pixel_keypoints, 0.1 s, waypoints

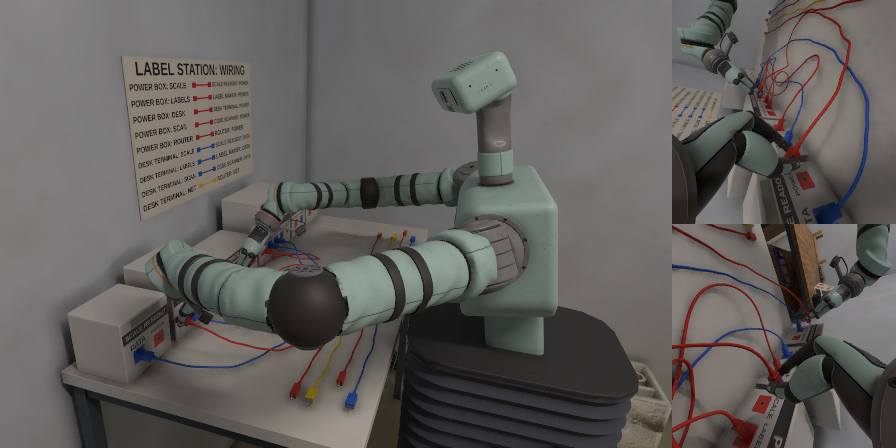R -225 111 1051, -46 79 42, -29 31 -90, 3, tips 13 28 105, 13 49 106, 5 37 56. L -291 184 842, -45 79 42, -29 32 -90, 3, tips 13 -28 104, 14 -50 105, 6 -37 55. Base. Camera 574, 4 -94 -34

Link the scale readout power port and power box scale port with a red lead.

R424510503406566499403569506t501505499i501494498m500500499 L367574503345644507350637500t500496499i501504499m500500500 B500500500
